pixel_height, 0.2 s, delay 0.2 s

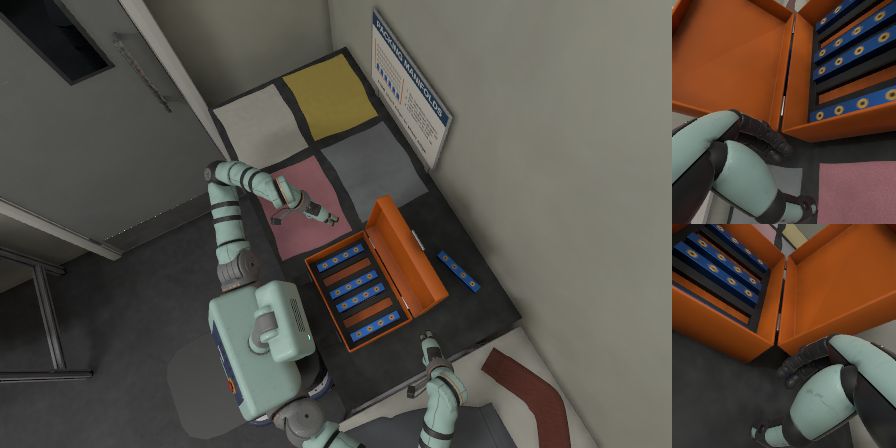R 161 1197 45, 1 100 -1, -6 1 100, 44, tips 13 11 105, 18 68 105, 3 67 105. L -124 1182 430, 7 98 16, -94 0 35, 43, tips 12 -11 104, 18 -67 105, 4 -67 105. Base. Camera 1319, -7 94 33, 100 7 0

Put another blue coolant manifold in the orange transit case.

R429351121500504501501t500500500i500500500m500500500 L322218137500500500501t500500500i500500500m500500500 B500500500
